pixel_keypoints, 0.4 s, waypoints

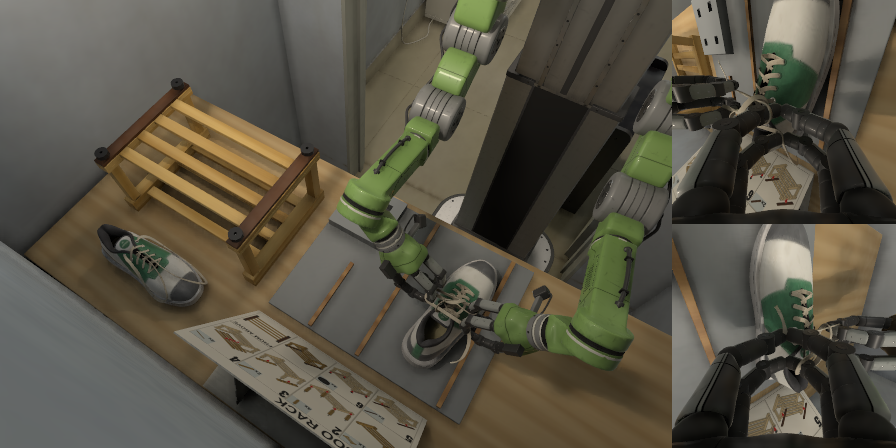R 185 134 963, 55 68 49, 62 6 -78, 0, tips 18 -3 143, 18 8 143, -18 7 144, -18 -4 142. L 264 194 926, -48 10 87, 68 67 29, 0, tips 18 2 143, 18 -9 144, -18 -6 143, -18 5 142. Base. Camera 1024, -4 -49 -87

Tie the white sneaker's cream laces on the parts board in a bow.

R561540502586596502594599502t501507496i500488494m500491495r500507497 L686657500639654500633644500t500495497i500512495m500510495r500491496 B500500500
